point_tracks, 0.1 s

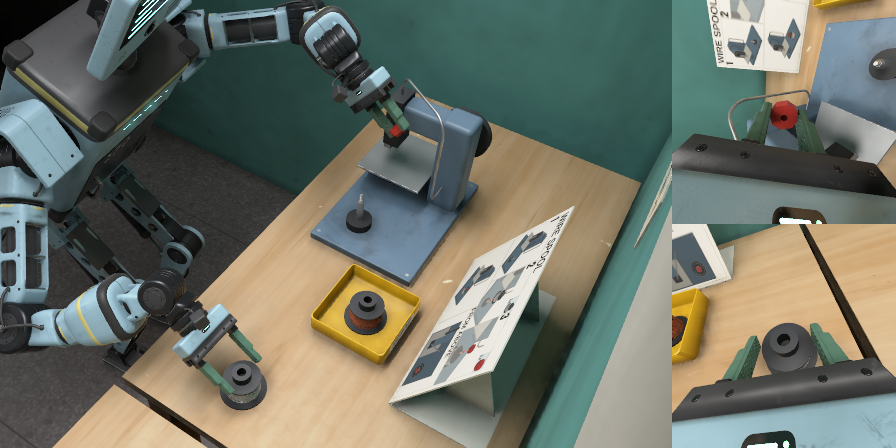R -175 274 1236, 67 73 13, -55 60 -58, 70. L 128 -202 1402, 62 76 19, -50 19 85, 34. Base. Camera 1164, 4 -68 -74
0: (195.1, 324.8, 1.221)
1: (255.2, 353.8, 1.262)
2: (224.4, 389.3, 1.210)
10: (361.0, 80.7, 1.379)
11: (388.7, 130.6, 1.425)
12: (403.5, 122.6, 1.379)
base: (0.000, 0.000, 0.000)

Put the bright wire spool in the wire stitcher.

0: (195.1, 324.6, 1.221)
1: (255.1, 353.8, 1.262)
2: (224.2, 389.2, 1.210)
10: (361.0, 80.6, 1.379)
11: (393.2, 128.1, 1.411)
12: (398.7, 125.1, 1.394)
